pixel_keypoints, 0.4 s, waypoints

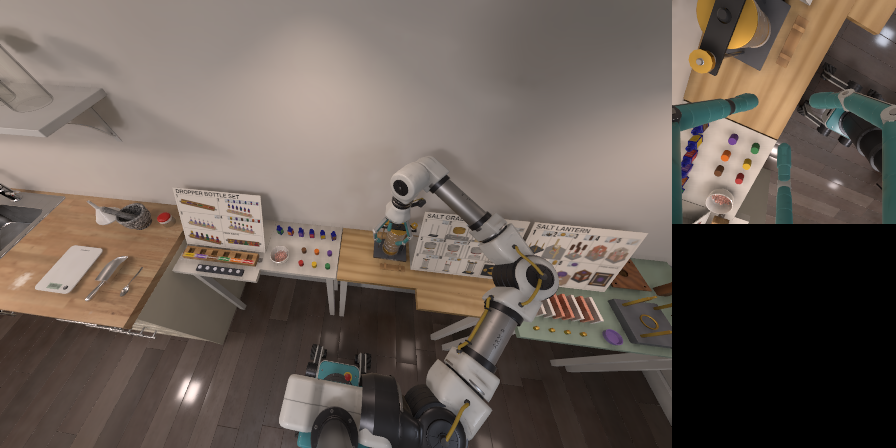R 198 50 839, 1 56 83, -19 81 -55, 59, tips 0 -36 199, 31 18 199, -31 18 199. Base. Camera 1876, 0 -57 -82

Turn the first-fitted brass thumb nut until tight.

done
